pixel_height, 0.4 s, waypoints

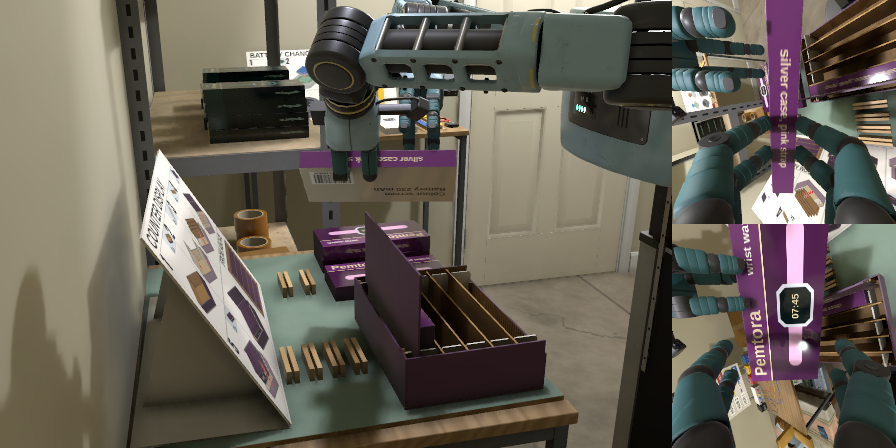R 115 224 948, -9 71 -70, 12 71 70, 107, tips 19 -61 132, 19 61 132, -19 61 132, -19 -61 132. L 26 224 888, 9 71 70, -7 71 -71, 21, tips 19 18 130, 19 -19 130, -19 -19 130, -19 18 130. Base. Camera 525, -1 34 94, 100 2 0

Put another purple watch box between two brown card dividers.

R418143298499548448483t500510499i500491499m500490499r500509499 L358157302500501501485t500478490i500535480m500535480r500466480 B500500500
